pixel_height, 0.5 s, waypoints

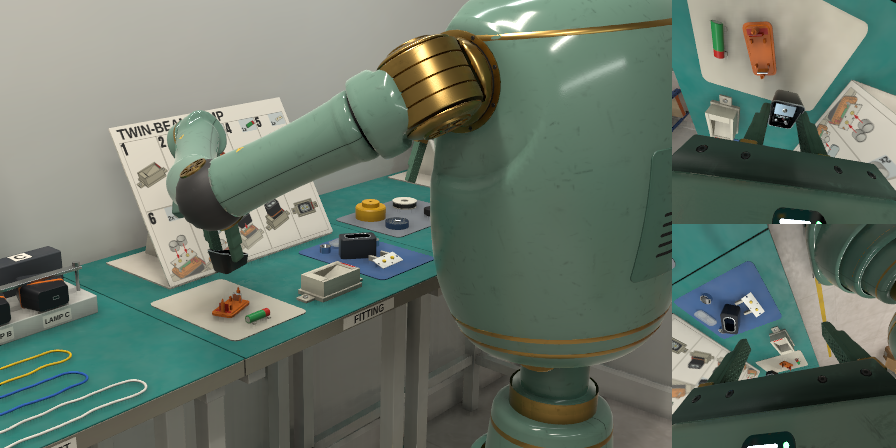R 172 436 1605, -29 93 -21, 61 1 -79, 100. L -185 520 1479, 16 96 22, -80 0 60, 37. Base. Camera 605, 0 31 95, 100 0 0

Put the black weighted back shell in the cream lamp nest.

R432181169 L309242090520509483492 B500500500
